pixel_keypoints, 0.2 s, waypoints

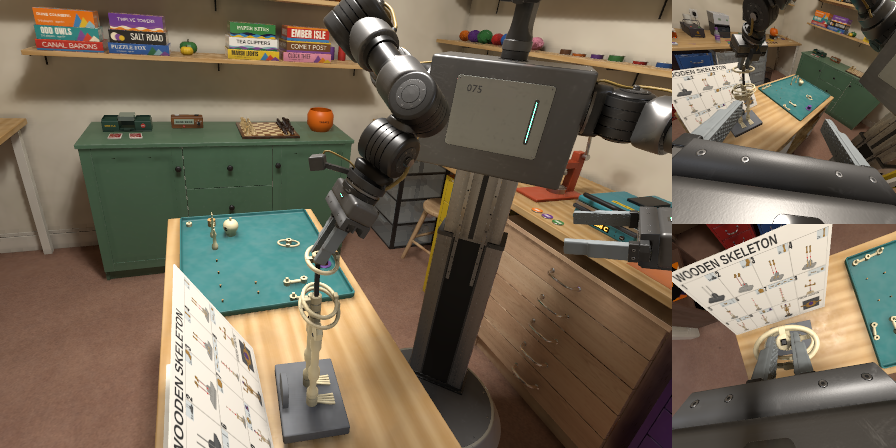R -26 49 693, -52 80 29, -23 -46 86, 19. L 364 11 610, -82 -5 57, 55 -34 76, 110. Base. Camera 726, 8 -89 -45

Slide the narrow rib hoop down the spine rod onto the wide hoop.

R519479522485570527482556514 L842517500743488500735534500 B500500500
